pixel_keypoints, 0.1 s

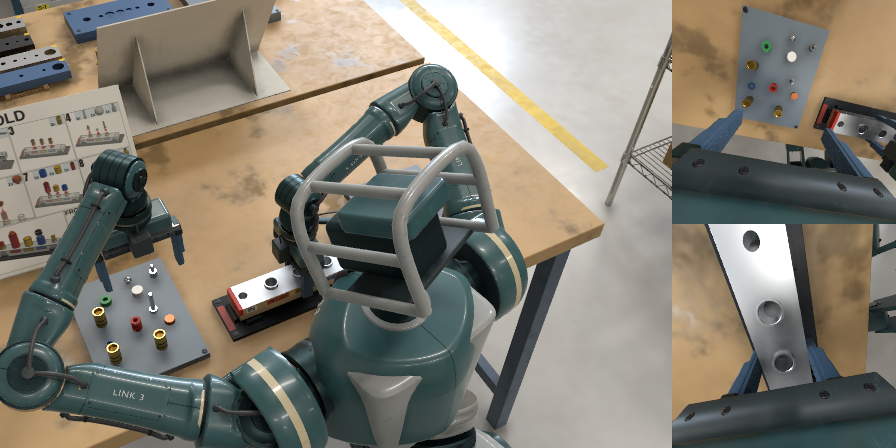R -69 101 1433, -3 70 72, 48 64 -60, 56. L -311 73 1255, -2 69 72, 88 -34 35, 110. Base. Camera 1138, 3 -70 -72

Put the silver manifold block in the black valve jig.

R462517504454565501470602506 L295489500 B500500500
